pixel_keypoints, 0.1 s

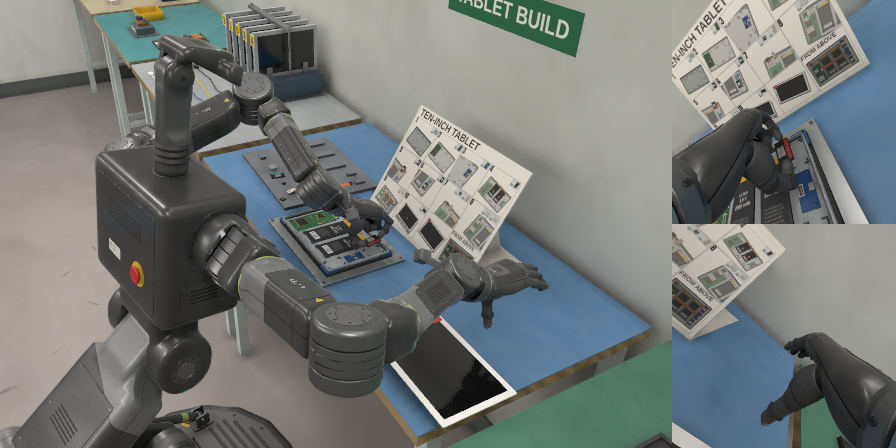R 326 146 1196, 36 65 66, 72 -65 24, 96, tips 15 -12 123, 21 106 124, 4 106 125, -13 107 122, -28 104 102. L 85 43 1480, 14 80 59, -84 41 -35, 20, tips 17 -22 107, 17 -70 108, 6 -44 65, -10 -42 58, -22 -41 52. Base. Camera 878, 1 -84 -55

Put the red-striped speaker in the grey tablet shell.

R658555500t500500500 L534471496532536499542530495t500497498i501505498m500500500r500501501l501501501 B500500500
